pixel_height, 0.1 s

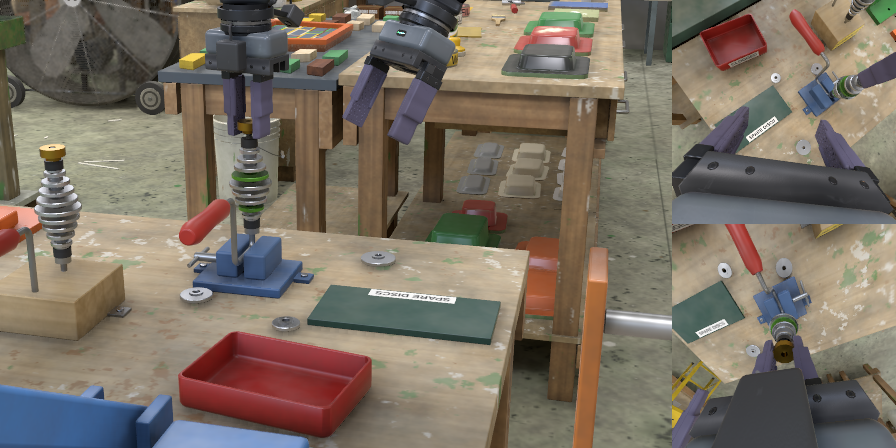R -112 307 1262, 0 100 0, -89 0 46, 27. L 51 286 1195, -43 87 -25, -50 0 87, 94. Base. Camera 513, 0 33 94, 100 0 0

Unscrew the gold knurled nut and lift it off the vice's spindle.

R248120213500500500473 L377122227 B500500500
